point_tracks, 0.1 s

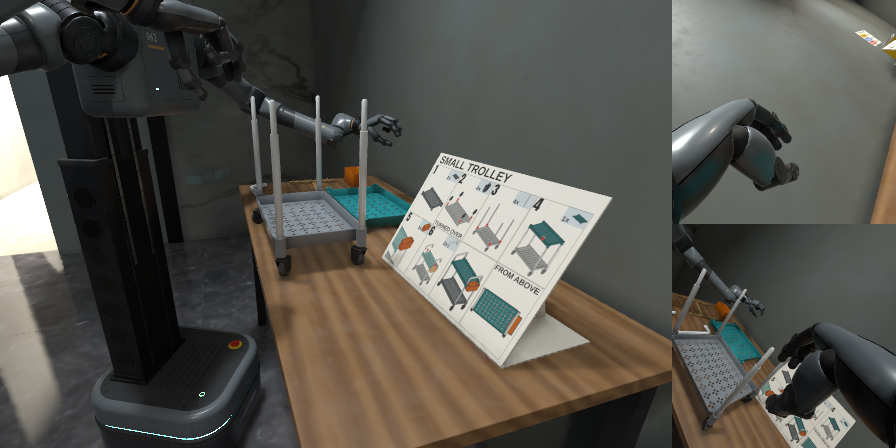R -198 -237 608, 26 74 62, 59 -63 50, 50, tips 17 13 123, 27 80 125, 6 80 125, -13 40 66. L 203 -307 1312, 73 67 -10, -47 61 64, 30, tips 17 -24 123, 26 -70 124, 6 -70 124, -13 -40 67. Base. Camera 413, 0 -94 -35
0: (177.6, -0.8, 0.534)
1: (199.4, 89.5, 0.591)
2: (231.4, 71.1, 0.626)
3: (0.017, 0.013, 0.123)
4: (0.027, 0.080, 0.125)
5: (0.006, 0.080, 0.125)
6: (-0.013, 0.040, 0.066)
10: (366.9, 115.7, 1.324)
11: (387.8, 142.5, 1.328)
12: (395.7, 132.0, 1.296)
13: (0.017, -0.024, 0.123)
14: (0.026, -0.070, 0.124)
15: (0.006, -0.070, 0.124)
16: (-0.013, -0.040, 0.067)
base: (0.000, 0.000, 0.000)

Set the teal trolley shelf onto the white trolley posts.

0: (177.7, -0.7, 0.534)
1: (199.5, 89.6, 0.591)
2: (231.4, 71.2, 0.626)
3: (0.016, 0.013, 0.123)
4: (0.026, 0.080, 0.125)
6: (-0.013, 0.041, 0.066)
10: (372.6, 117.5, 1.324)
11: (390.6, 146.4, 1.333)
12: (400.2, 136.6, 1.306)
